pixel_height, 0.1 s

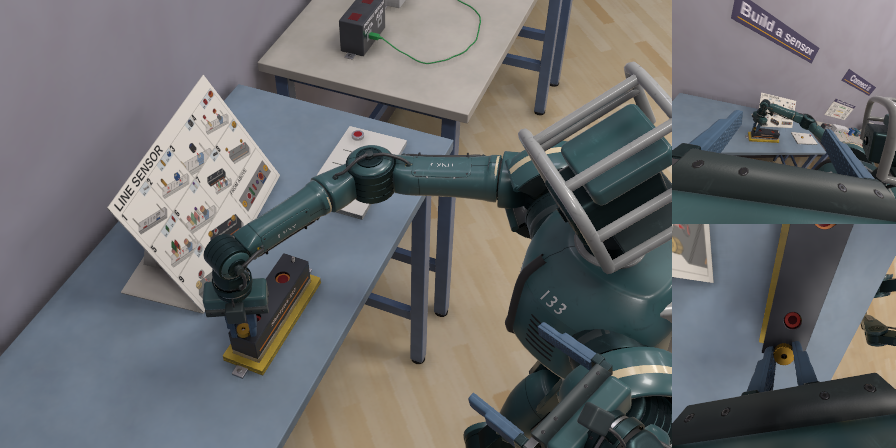R -245 1298 978, 0 100 2, 100 0 4, 24. L 159 856 575, -65 7 76, 73 -20 65, 110. Base. Camera 1388, -4 72 69, 100 6 0

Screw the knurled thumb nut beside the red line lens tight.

R242328090500503500476 L514368531 B500500500
